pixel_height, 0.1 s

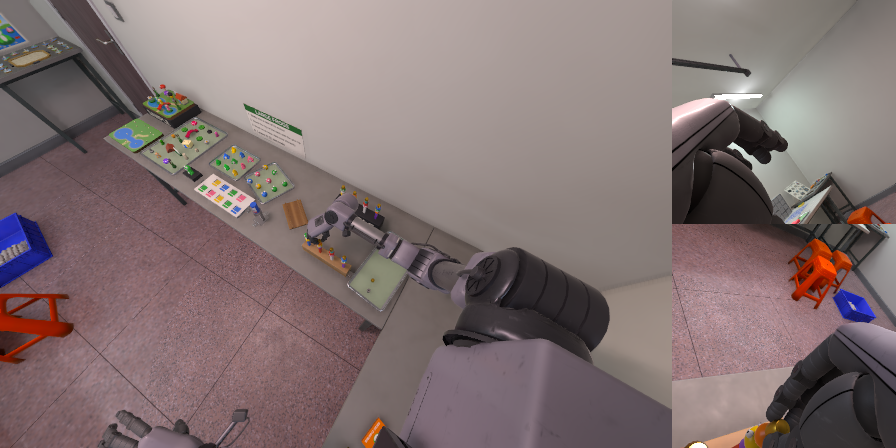R -66 819 394, 1 100 -1, -98 1 -18, 8, tips 14 35 124, 21 58 125, 5 59 125, -12 41 57, -28 40 51. L -378 599 -125, -77 61 20, 58 79 -19, 96, tips 15 12 123, 26 -105 124, 5 -106 125, -16 -106 122, -40 -102 103. Base. Camera 983, 0 87 50, 100 0 0

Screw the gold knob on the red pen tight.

R318240164500558501492t502514495i499493497m500494497r500501499l500500500 L149423384500500500500 B500500500
